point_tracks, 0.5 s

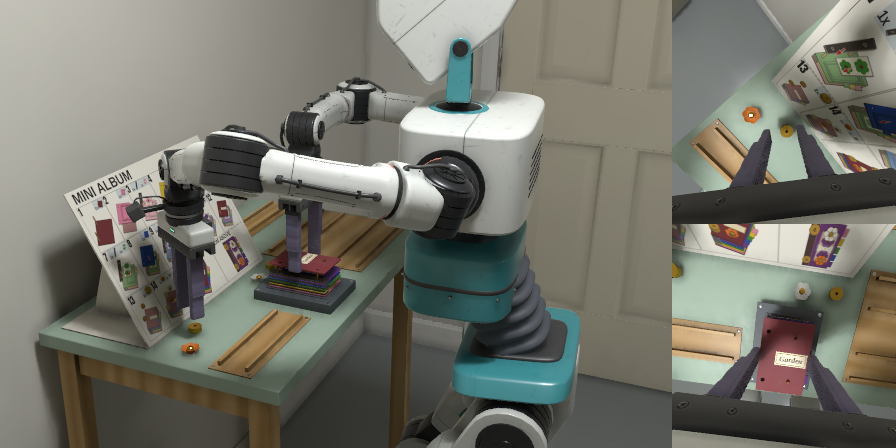R -61 65 1659, -1 93 37, 40 -33 85, 77. L -259 146 1512, 0 93 36, -59 -30 75, 41. Base. Camera 728, 0 -93 -36
0: (303.5, 198.4, 1.616)
1: (293.0, 265.6, 1.618)
2: (314.4, 247.4, 1.701)
10: (185.2, 243.0, 1.469)
11: (181.6, 299.0, 1.535)
12: (197.3, 311.7, 1.489)
base: (0.000, 0.000, 0.000)

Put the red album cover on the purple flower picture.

0: (304.2, 199.5, 1.619)
1: (294.0, 266.2, 1.622)
2: (314.5, 248.7, 1.702)
10: (185.2, 243.0, 1.468)
11: (181.6, 299.0, 1.535)
12: (197.3, 311.7, 1.489)
